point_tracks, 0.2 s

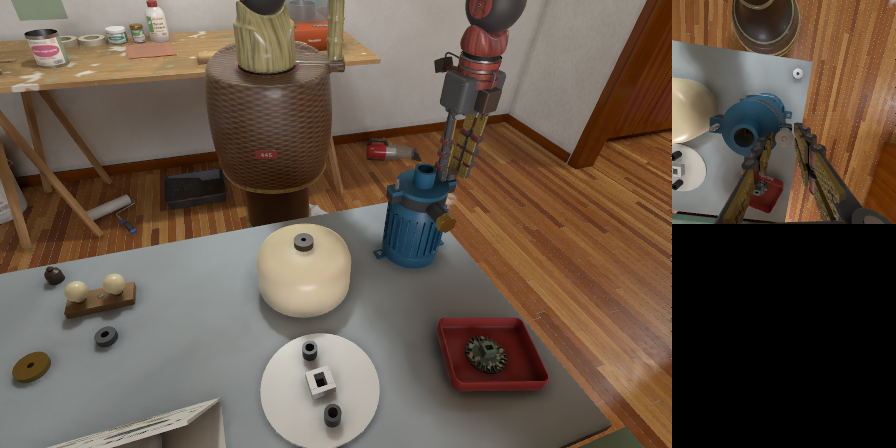R 220 -109 734, -3 76 65, 87 -30 39, 33. Base. Camera 583, 3 -76 -64
0: (466.7, 105.5, 0.657)
1: (439.9, 169.3, 0.724)
2: (461.0, 162.7, 0.745)
base: (0.000, 0.000, 0.000)

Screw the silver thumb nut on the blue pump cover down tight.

0: (466.2, 105.2, 0.658)
1: (445.9, 172.1, 0.717)
2: (454.6, 159.8, 0.753)
